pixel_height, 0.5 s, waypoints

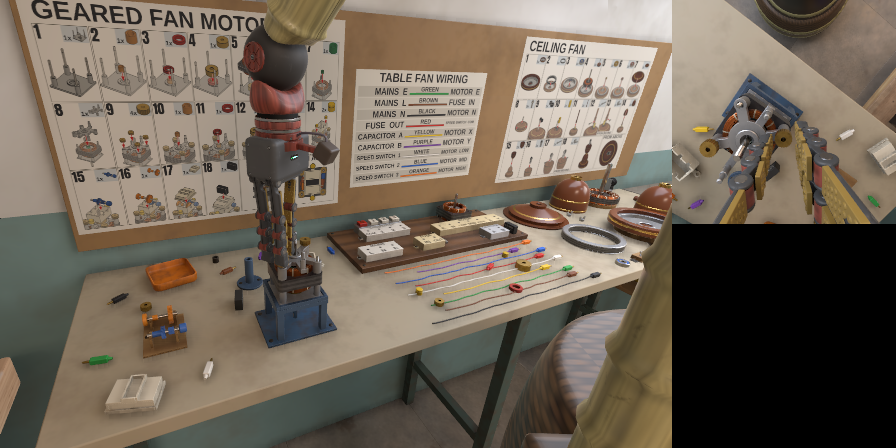R -77 278 527, 0 100 0, -45 0 -89, 24. Camera 459, 2 41 91, 100 -4 0

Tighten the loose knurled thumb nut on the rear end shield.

R281250174499391501488
